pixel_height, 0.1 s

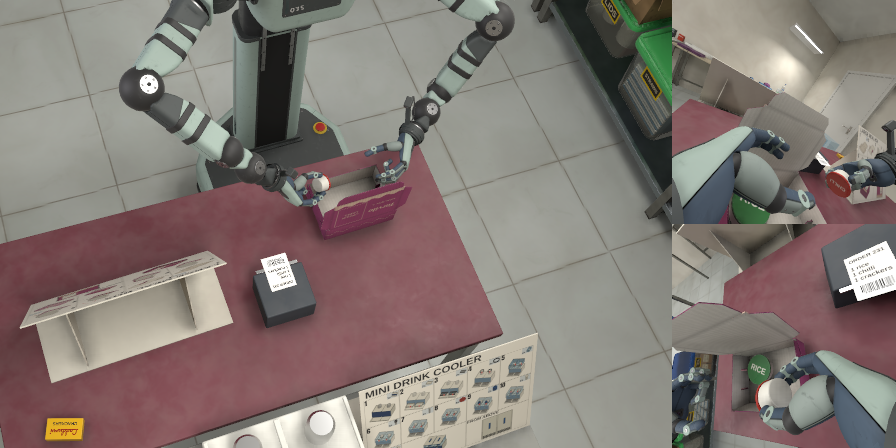R 147 1739 947, 81 25 53, 14 80 -58, 32, tips 13 17 104, 20 61 105, 6 62 105, -8 36 48. L 280 1728 1001, -93 14 -35, -35 0 94, 56, tips 13 -5 105, 20 -74 105, 5 -74 105, -9 -34 56. Base. Camera 1876, 10 90 44, 99 -11 0

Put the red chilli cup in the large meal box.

R324182137517508497485t502506499i499496499m500496499r500500500 L374164149500500500501t500500500i500500500m500500500r500500499 B500500500
